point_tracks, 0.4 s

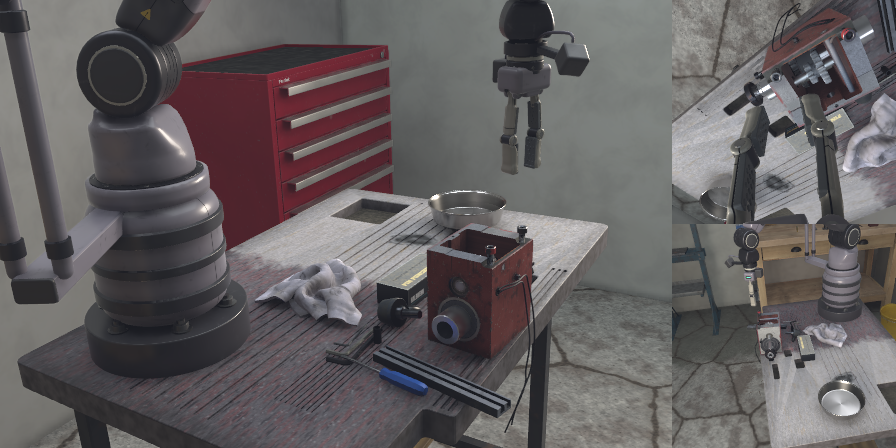R 212 -77 817, 5 94 34, -82 24 -51, 25. Camera 441, -6 -94 -34
0: (524.3, 48.0, 0.776)
1: (533.8, 151.6, 0.828)
2: (506.9, 159.0, 0.805)

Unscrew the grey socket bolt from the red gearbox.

0: (525.3, 69.4, 0.790)
1: (541.1, 173.7, 0.827)
2: (501.6, 173.5, 0.836)
